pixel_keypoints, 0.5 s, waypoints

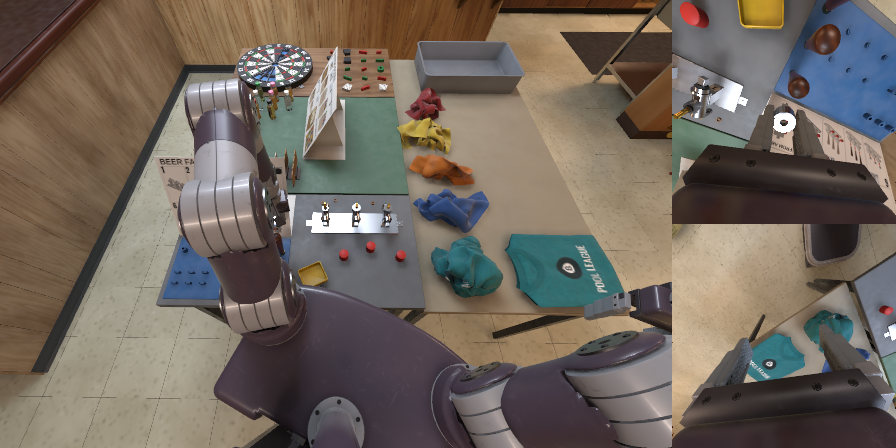R 553 193 531, 0 50 87, -91 -36 21, 94. L -186 -10 865, -1 49 87, -96 23 -14, 29. Base. Head 25 60. Camera 917, 0 -50 -87

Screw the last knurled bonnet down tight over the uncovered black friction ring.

R849625501 L469433549467470544478464543 B500500500
